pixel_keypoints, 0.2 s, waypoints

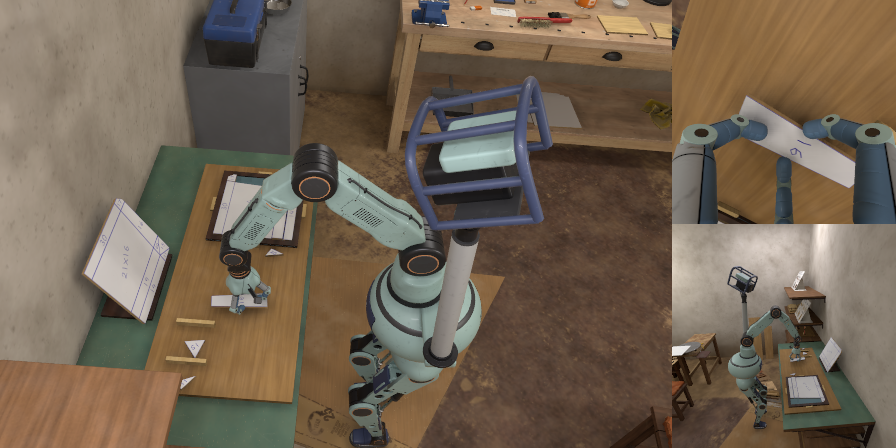R -259 226 1625, 2 65 76, -100 7 -3, 44, tips 0 -28 133, 27 15 134, -27 16 134. Base. Camera 1443, 6 -65 -76

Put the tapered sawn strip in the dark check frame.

R410552515424586513407587514t500500500i494500498m506499498 B500500500
